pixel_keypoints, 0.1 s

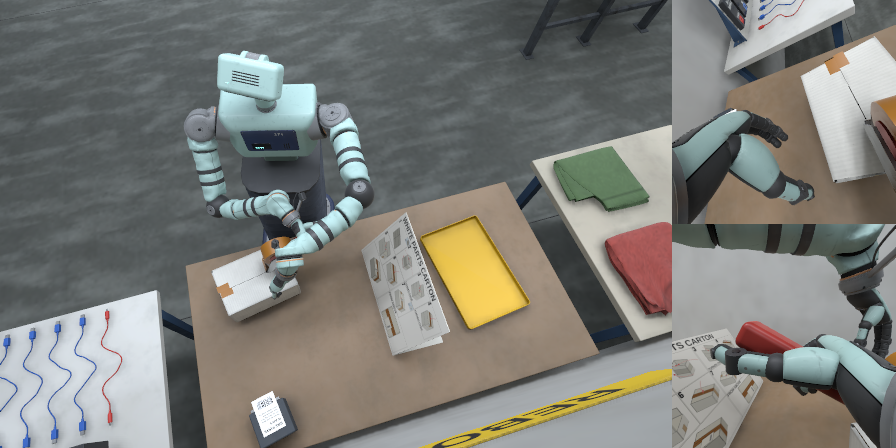R -49 62 1338, 82 40 39, -3 72 -69, 10, tips 78 8 81, 16 30 61, 4 31 56. L -170 193 1282, 17 15 97, 59 -81 2, 60, tips 12 -3 105, 18 -76 106, 4 -76 105. Base. Camera 1480, -2 -43 -90

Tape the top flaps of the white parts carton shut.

R463500509493519507493524512t499503501i501501496m501502491 L425588529444575526431601526t500500500i500500500m500500500 B500500500
